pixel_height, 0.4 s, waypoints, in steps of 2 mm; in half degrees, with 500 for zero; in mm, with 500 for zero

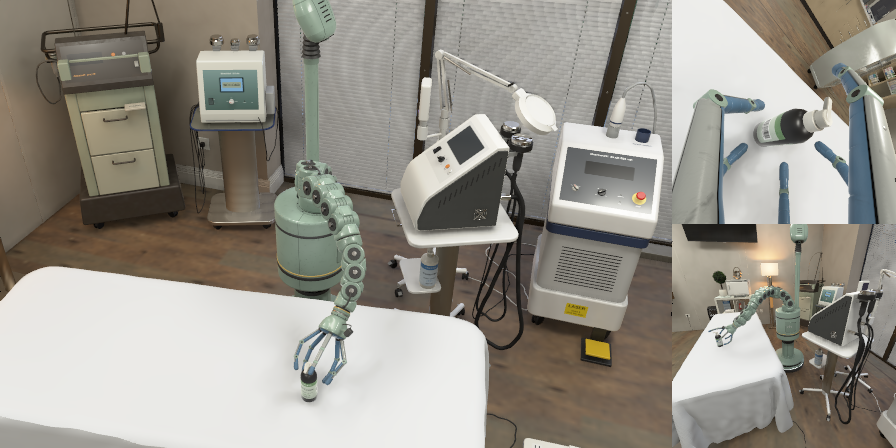R -66 1562 1440, -42 61 -67, -85 -1 52, 98, tips 0 -56 191, 107 -35 187, 33 45 191, -32 45 192, -62 -20 191. Camera 2302, 0 56 83, 100 0 0

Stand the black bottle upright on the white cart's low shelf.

R309379364499499500499t500501500i500500500m500500500r500500500l500500500
